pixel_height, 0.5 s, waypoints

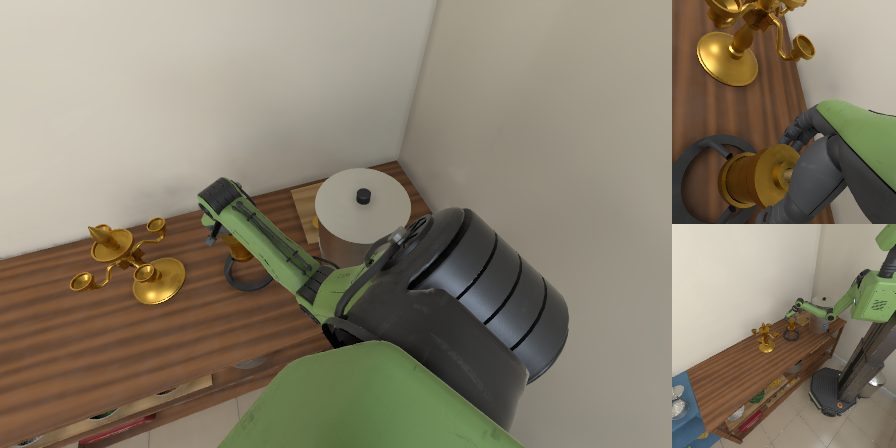R -282 643 404, 25 96 10, -89 19 40, 74, tips 15 2 125, 24 91 126, 7 91 125, -10 40 65. Base. Camera 846, 0 83 56, 100 0 0

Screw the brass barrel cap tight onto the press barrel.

R232233202519464494491t499501500i500492500m500494500r500500501 B500500500
